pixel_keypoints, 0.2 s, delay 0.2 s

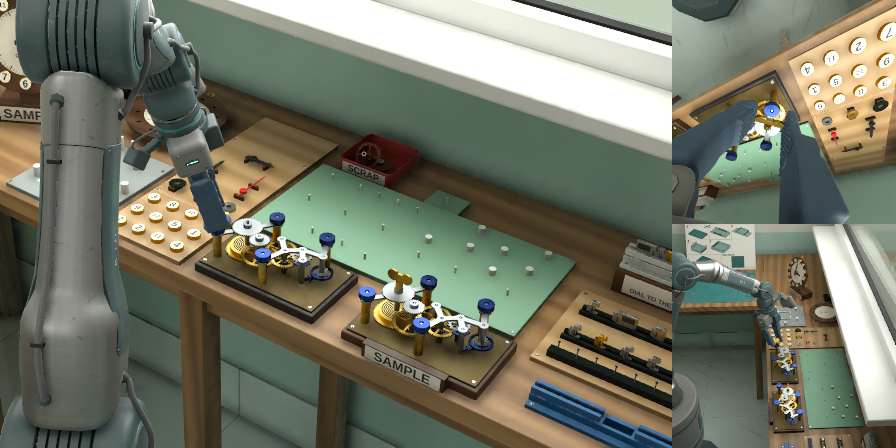R -171 -27 1545, 21 71 68, -26 -63 73, 34. Base. Camera 934, 5 -82 -56

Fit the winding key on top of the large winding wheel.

R378361503380482501375451497 B500500500
